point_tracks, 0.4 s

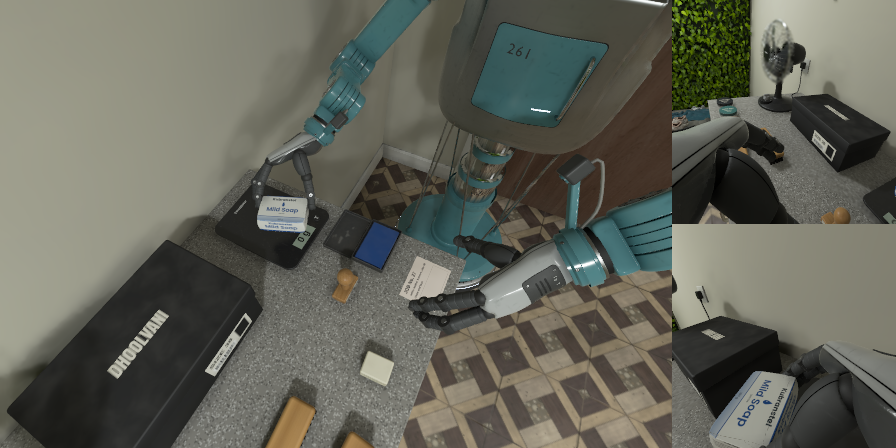R -99 -43 642, -3 99 13, -100 -4 6, 86, tips 14 -4 125, 21 97 125, 4 98 125. L 141 66 440, -55 -1 84, 60 -71 38, 96, tips 15 12 123, 21 -106 124, 4 -106 125. Camera 1512, -3 -55 -84
0: (284.9, 137.9, 0.626)
1: (311.5, 202.0, 0.639)
2: (257.4, 200.2, 0.645)
3: (0.014, -0.004, 0.125)
4: (0.021, 0.097, 0.125)
5: (0.004, 0.098, 0.125)
10: (535.4, 288.3, 0.339)
11: (460.2, 240.9, 0.462)
12: (418.9, 307.6, 0.418)
13: (0.015, 0.012, 0.123)
14: (0.021, -0.106, 0.124)
15: (0.004, -0.106, 0.125)

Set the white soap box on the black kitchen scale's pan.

0: (285.4, 133.9, 0.649)
1: (292.9, 198.9, 0.660)
2: (252.5, 187.3, 0.679)
3: (0.015, 0.021, 0.127)
4: (0.021, 0.078, 0.127)
5: (0.004, 0.086, 0.125)
10: (535.5, 288.3, 0.339)
11: (460.2, 241.0, 0.462)
12: (418.9, 307.6, 0.418)
15: (0.005, -0.106, 0.125)
